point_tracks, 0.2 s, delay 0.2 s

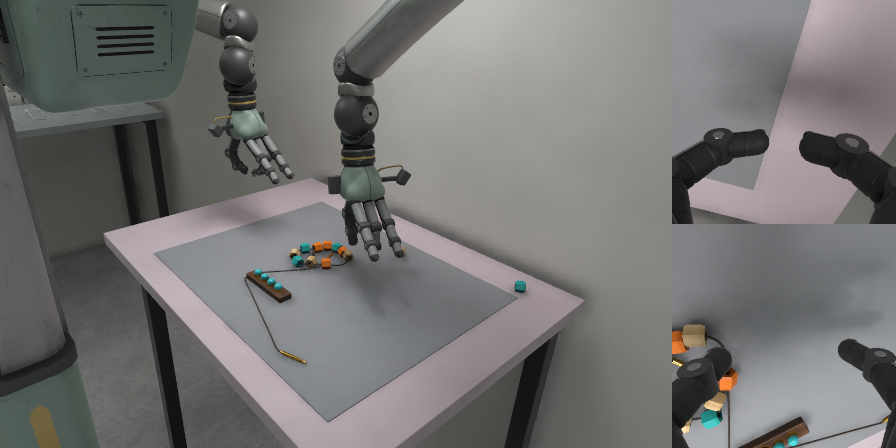R 49 37 894, 6 97 25, 35 21 -91, 74, tips 0 -46 143, 23 101 131, 0 45 146, -23 103 129. L -192 -110 1089, 4 92 38, -78 -21 58, 18, tips 0 19 129, 23 -103 129, 0 -17 131, -23 -101 131. Base. Camera 487, 2 -90 -43
0: (358.5, 178.4, 0.864)
1: (351.7, 237.1, 0.936)
2: (372.3, 250.0, 0.851)
3: (0.000, -0.046, 0.143)
4: (0.023, 0.101, 0.131)
5: (0.000, 0.045, 0.146)
6: (-0.023, 0.103, 0.129)
10: (243.3, 119.7, 1.043)
11: (243.5, 172.4, 1.100)
12: (255.2, 175.0, 1.078)
13: (0.000, 0.019, 0.129)
14: (0.023, -0.103, 0.129)
15: (0.000, -0.017, 0.131)
16: (-0.023, -0.101, 0.131)
base: (0.000, 0.000, 0.000)

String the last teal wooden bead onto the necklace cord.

0: (429.6, 187.9, 0.852)
1: (421.8, 247.0, 0.916)
2: (433.9, 258.6, 0.856)
3: (0.000, -0.032, 0.129)
4: (0.023, 0.103, 0.128)
5: (0.000, 0.027, 0.131)
6: (-0.023, 0.102, 0.129)
10: (243.9, 119.8, 1.042)
11: (244.0, 172.4, 1.099)
12: (255.7, 175.1, 1.077)
16: (-0.023, -0.103, 0.128)
